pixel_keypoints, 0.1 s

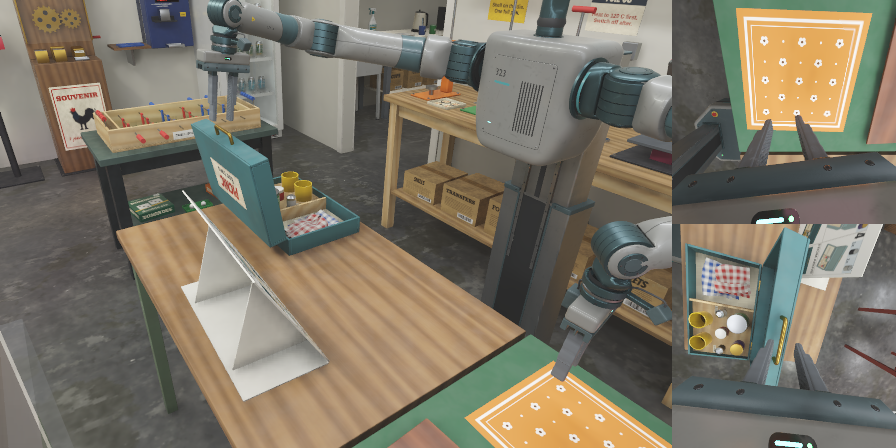R -310 -293 1253, -14 91 40, -78 15 -61, 38. L 419 256 841, -6 84 54, -73 33 -60, 42. Base. Camera 1526, 2 -88 -48

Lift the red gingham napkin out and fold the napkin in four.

R387256489397325495378328491 L751636500 B500500500
